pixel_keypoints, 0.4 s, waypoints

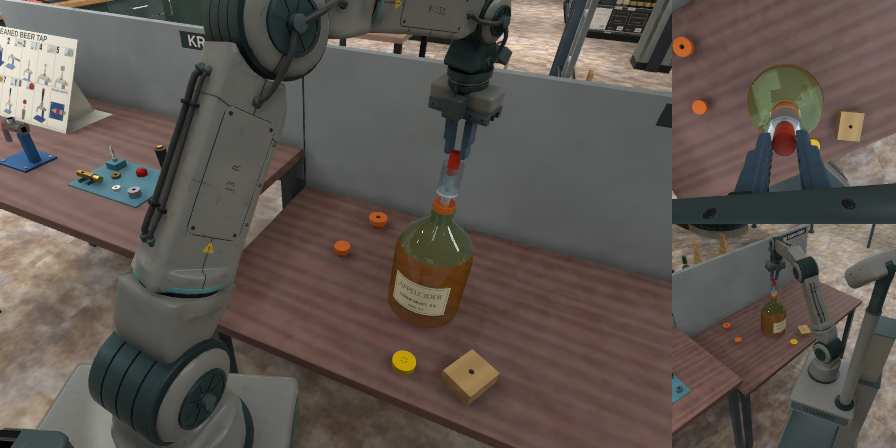R 220 -136 738, 6 74 67, 71 44 -55, 21. Camera 741, 3 -80 -60

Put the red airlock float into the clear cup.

R627309517609396513625405518
